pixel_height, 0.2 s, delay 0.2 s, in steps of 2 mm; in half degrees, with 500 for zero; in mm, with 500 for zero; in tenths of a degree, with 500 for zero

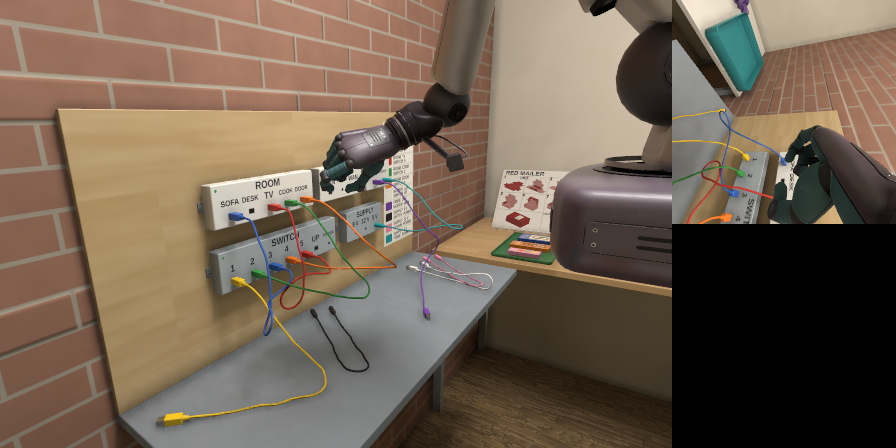R -4 109 686, -53 72 44, -75 -15 -65, 17, tips 17 25 106, 17 69 108, 6 44 74, -10 40 66, -21 39 59. Base. Camera 1278, -1 24 97, 100 4 0

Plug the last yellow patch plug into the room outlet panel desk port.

R328207576471531507501t500500500i500501500m500500499r500500501l501500500 B500500500
